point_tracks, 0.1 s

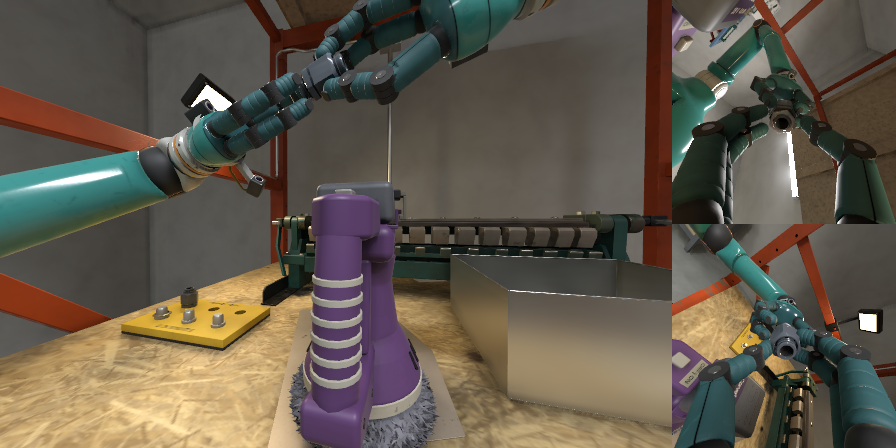R 0 -146 223, -89 26 37, -7 -89 44, 20, tips 0 -18 144, 12 21 146, -12 16 146. L -39 -137 239, 88 -27 -38, 14 -63 76, 35, tips 0 27 146, 12 -25 147, -12 -25 147. Base. Camera 1105, 0 -100 -1
0: (471.6, -2.6, 0.178)
1: (336.5, 86.9, 0.214)
2: (333.6, 62.5, 0.232)
3: (0.000, -0.018, 0.144)
4: (0.012, 0.021, 0.146)
5: (-0.012, 0.016, 0.146)
10: (218.7, 139.3, 0.285)
11: (303.8, 88.0, 0.260)
12: (290.0, 98.4, 0.218)
13: (0.000, 0.027, 0.146)
14: (0.012, -0.025, 0.147)
15: (-0.012, -0.025, 0.147)
base: (0.000, 0.000, 0.000)

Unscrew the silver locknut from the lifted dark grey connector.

0: (472.0, -6.3, 0.175)
1: (331.9, 75.3, 0.211)
2: (336.0, 72.9, 0.231)
3: (0.000, 0.004, 0.133)
4: (0.012, -0.003, 0.136)
5: (-0.012, 0.002, 0.141)
10: (217.8, 137.9, 0.283)
11: (296.9, 74.8, 0.249)
12: (297.9, 109.5, 0.226)
14: (0.012, -0.026, 0.147)
